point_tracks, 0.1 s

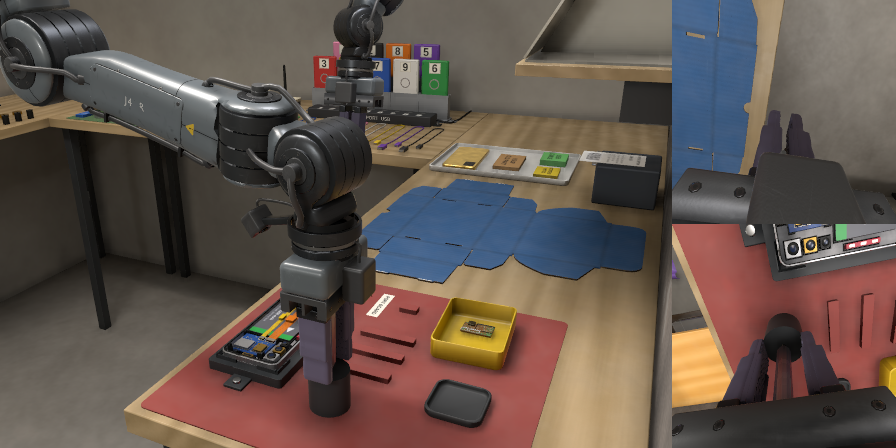R -8 136 649, 2 93 38, 44 -35 83, 36. L 27 -140 1151, -5 97 23, -90 -15 42, 10. Base. Camera 426, -2 -93 -37
0: (324.5, 249.3, 0.604)
1: (314.7, 371.2, 0.626)
2: (339.5, 342.6, 0.672)
10: (354.0, 77.8, 1.124)
11: (342.7, 145.0, 1.157)
12: (357.6, 146.5, 1.145)
base: (0.000, 0.000, 0.000)

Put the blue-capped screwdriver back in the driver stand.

0: (324.1, 236.7, 0.599)
1: (307.9, 367.1, 0.610)
2: (344.5, 326.0, 0.678)
10: (354.0, 77.8, 1.124)
11: (342.6, 144.9, 1.157)
12: (357.6, 146.5, 1.145)
